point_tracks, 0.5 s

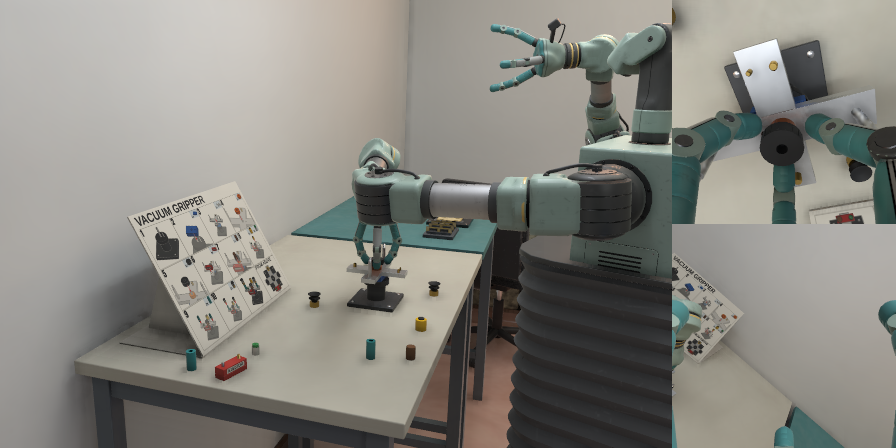R 388 -390 1508, -100 5 7, 5 -35 93, 142, tips 0 -82 147, 71 41 147, -71 41 147. L 96 84 1481, -1 97 24, -8 24 -97, 38, tips 0 27 146, 23 -14 147, -23 -13 147. Base. Camera 538, 1 -97 -24
0: (549.3, 56.2, 1.499)
1: (504.6, 63.5, 1.432)
2: (491.7, 55.8, 1.584)
3: (0.000, -0.082, 0.147)
4: (0.071, 0.041, 0.147)
5: (-0.071, 0.041, 0.147)
10: (377.1, 208.6, 1.452)
11: (375.8, 262.4, 1.453)
12: (376.1, 255.2, 1.509)
13: (0.000, 0.027, 0.146)
14: (0.023, -0.014, 0.147)
15: (-0.023, -0.013, 0.147)
base: (0.000, 0.000, 0.000)

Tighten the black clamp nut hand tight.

0: (549.3, 56.2, 1.499)
1: (504.7, 63.6, 1.432)
2: (491.8, 55.8, 1.584)
10: (376.9, 208.3, 1.453)
11: (375.7, 261.3, 1.459)
12: (376.0, 255.6, 1.503)
13: (0.000, 0.018, 0.146)
14: (0.020, -0.011, 0.146)
15: (-0.020, -0.011, 0.146)
